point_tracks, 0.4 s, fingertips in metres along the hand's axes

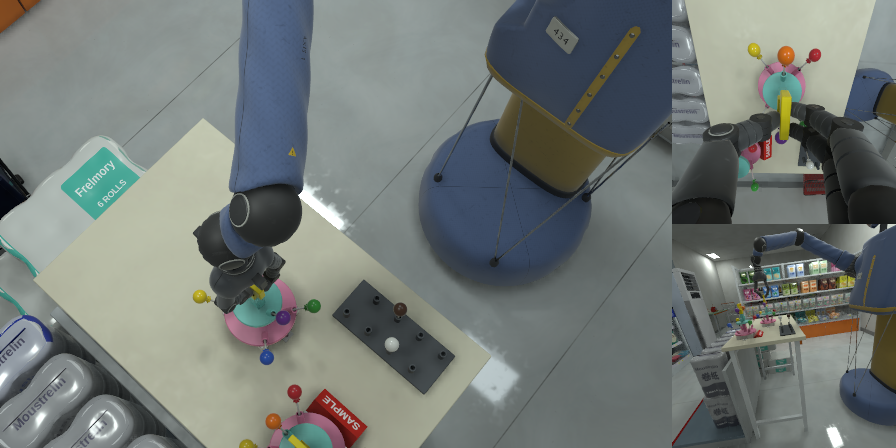R -143 103 1190, 1 31 95, 66 -72 22, 5, tips 0 -14 176, 15 14 178, -15 14 177. Base. Camera 2260, 1 -33 -94
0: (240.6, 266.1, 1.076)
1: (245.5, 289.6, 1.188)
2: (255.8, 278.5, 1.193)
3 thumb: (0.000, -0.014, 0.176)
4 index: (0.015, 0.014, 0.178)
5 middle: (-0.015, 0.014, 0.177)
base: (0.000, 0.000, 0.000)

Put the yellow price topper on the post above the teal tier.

0: (240.3, 270.5, 1.096)
1: (247.6, 291.0, 1.208)
2: (255.5, 282.4, 1.212)
3 thumb: (0.000, 0.012, 0.161)
4 index: (0.015, -0.008, 0.167)
5 middle: (-0.015, -0.007, 0.168)
